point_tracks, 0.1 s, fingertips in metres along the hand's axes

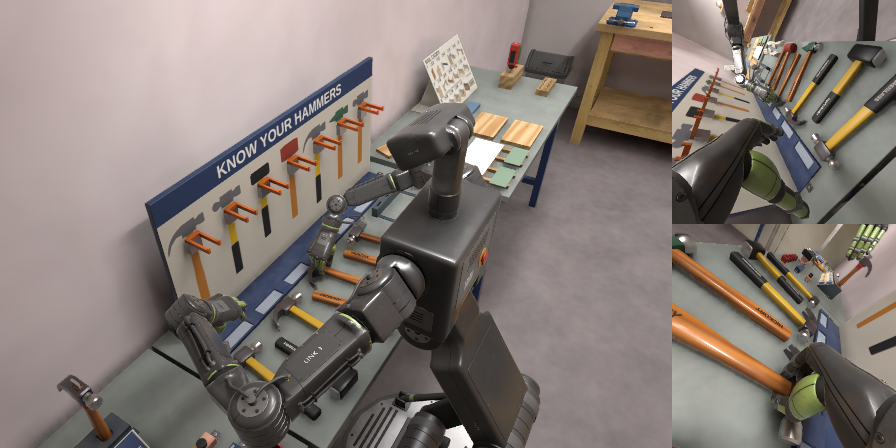R -36 153 1688, -1 80 60, -48 52 -70, 9, tips 15 29 124, 17 62 125, 7 45 63, -10 42 57, -22 42 51. L -274 260 1259, -24 59 77, -67 47 -57, 96, tips 15 12 123, 21 -106 124, 4 -106 125, -13 -107 122, -28 -104 102. Base. Camera 1186, -2 -78 -62
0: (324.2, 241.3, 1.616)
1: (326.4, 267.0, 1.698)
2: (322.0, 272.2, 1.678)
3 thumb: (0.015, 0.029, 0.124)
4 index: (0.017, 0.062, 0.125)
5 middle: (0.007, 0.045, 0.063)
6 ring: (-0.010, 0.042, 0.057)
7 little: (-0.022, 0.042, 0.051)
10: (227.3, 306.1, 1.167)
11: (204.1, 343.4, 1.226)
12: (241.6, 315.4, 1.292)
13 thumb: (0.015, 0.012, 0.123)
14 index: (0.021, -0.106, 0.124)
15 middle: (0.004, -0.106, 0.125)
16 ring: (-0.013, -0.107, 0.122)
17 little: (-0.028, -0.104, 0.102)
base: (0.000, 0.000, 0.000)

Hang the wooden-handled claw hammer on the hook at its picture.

0: (324.0, 237.0, 1.604)
1: (325.5, 263.9, 1.684)
2: (322.4, 267.5, 1.670)
3 thumb: (0.017, 0.051, 0.117)
4 index: (0.019, 0.042, 0.117)
6 ring: (-0.010, 0.042, 0.056)
7 little: (-0.021, 0.041, 0.052)
10: (227.3, 306.2, 1.167)
11: (204.1, 343.5, 1.225)
12: (241.6, 315.5, 1.292)
